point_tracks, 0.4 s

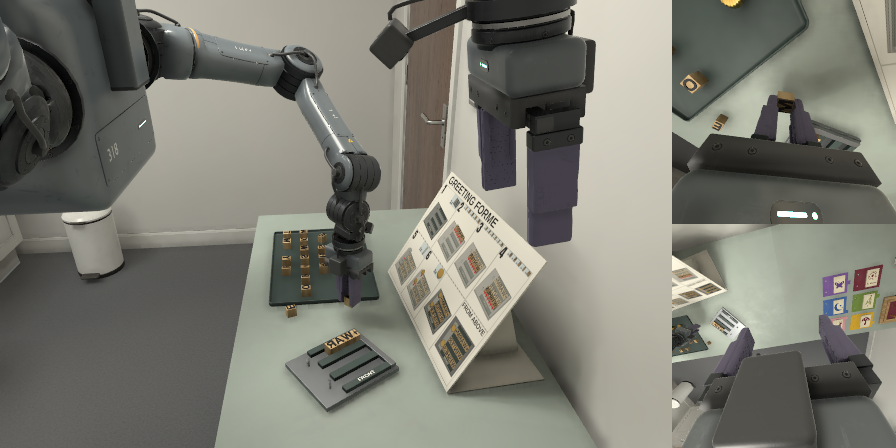R 147 -21 399, 17 88 44, 5 44 -90, 94. L 29 159 1104, 3 89 45, 76 28 -59, 21. Base. Camera 697, -2 -89 -45
0: (518.8, 39.1, 0.346)
1: (496.0, 171.6, 0.450)
2: (551.4, 228.9, 0.348)
10: (347.6, 248.0, 1.050)
11: (355.7, 298.9, 1.092)
12: (341.2, 292.1, 1.116)
base: (0.000, 0.000, 0.000)

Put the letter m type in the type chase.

0: (519.0, 38.5, 0.346)
1: (496.2, 171.3, 0.450)
2: (551.7, 228.6, 0.348)
10: (335.7, 260.3, 0.968)
11: (339.5, 312.9, 1.018)
12: (328.9, 305.1, 1.039)
